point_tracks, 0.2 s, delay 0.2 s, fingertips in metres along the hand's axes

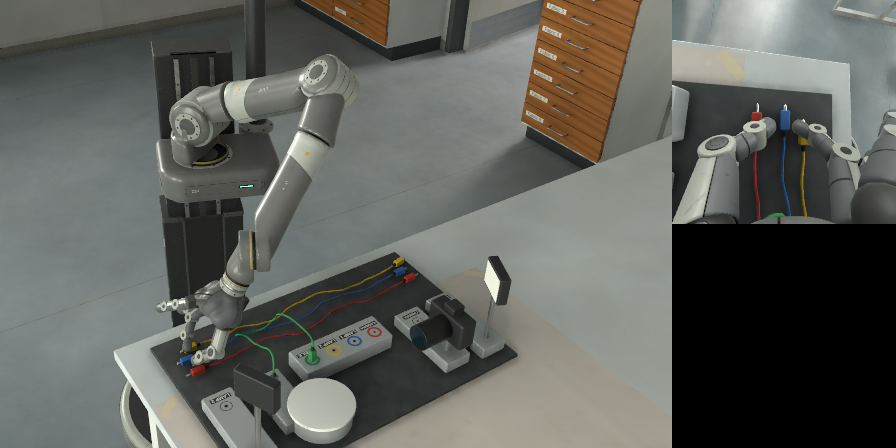R -311 276 1765, -51 79 33, -55 -60 58, 21, tips 0 -23 176, 30 125 157, 0 21 178, -30 124 158. Base. Camera 1285, 4 -82 -57
0: (218.3, 307.3, 1.726)
1: (197.0, 355.3, 1.753)
2: (188.6, 342.5, 1.777)
3 thumb: (0.000, -0.023, 0.176)
4 index: (0.030, 0.125, 0.157)
5 middle: (0.000, 0.021, 0.178)
6 ring: (-0.030, 0.124, 0.158)
base: (0.000, 0.000, 0.000)

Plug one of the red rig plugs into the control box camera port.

0: (221.2, 310.7, 1.716)
1: (199.8, 359.1, 1.744)
2: (191.2, 345.8, 1.768)
3 thumb: (0.000, -0.024, 0.176)
4 index: (0.030, 0.125, 0.156)
6 ring: (-0.030, 0.125, 0.157)
